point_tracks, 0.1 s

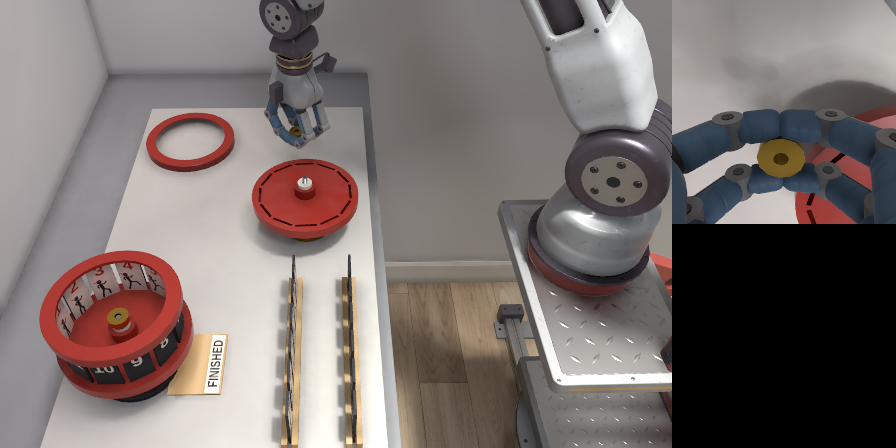R -69 -154 1113, -1 69 72, 72 50 -48, 0, tips 19 -7 130, 18 4 129, -18 5 130, -18 -6 130. Base. Camera 807, 0 -70 -72
0: (294.4, 80.7, 1.027)
1: (293.1, 135.4, 1.118)
2: (300.8, 140.2, 1.108)
3: (0.019, -0.007, 0.130)
4: (0.018, 0.004, 0.129)
5: (-0.018, 0.005, 0.130)
6: (-0.018, -0.006, 0.130)
base: (0.000, 0.000, 0.000)

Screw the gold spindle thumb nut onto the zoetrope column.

0: (296.3, 87.3, 0.981)
1: (295.1, 144.1, 1.072)
2: (303.8, 148.7, 1.063)
3: (0.019, -0.002, 0.126)
4: (0.018, -0.005, 0.124)
5: (-0.018, -0.005, 0.124)
6: (-0.018, 0.005, 0.124)
